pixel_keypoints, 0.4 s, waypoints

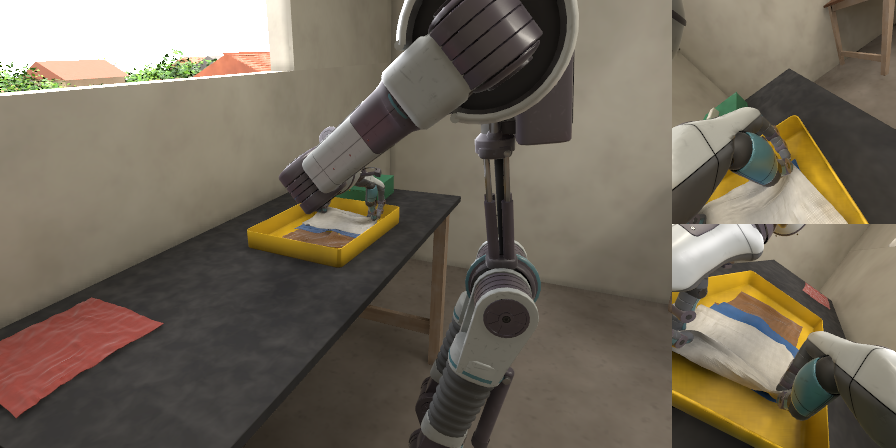R -43 -59 1682, 3 94 34, -51 31 -80, 0, tips 18 44 152, 26 61 154, 6 68 152. L 127 -29 1587, 4 94 34, -52 31 -80, 0, tips 26 -57 151, 30 -77 153, 5 -61 155. Base. Camera 565, -3 -94 -35

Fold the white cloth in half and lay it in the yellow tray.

R486426501490472504485476499t506522493i503483494m500498499 L536435501535487499538484504t497484493i499507499m501508496 B500500500
